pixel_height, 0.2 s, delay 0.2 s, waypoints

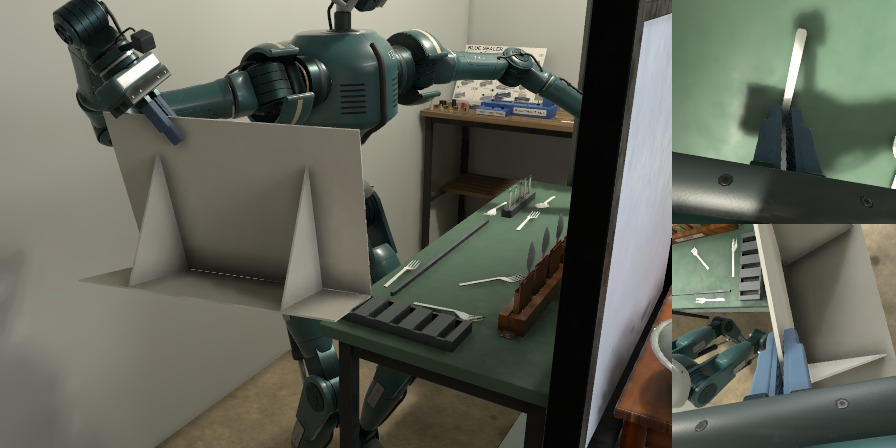R -248 231 1037, 58 81 3, -31 26 -91, 3. L 684 588 1728, -17 94 -29, -82 2 57, 6. Base. Camera 623, 0 34 94, 100 1 0

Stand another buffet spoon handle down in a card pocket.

R176133393501500500497 L591200054505521475494 B500500500
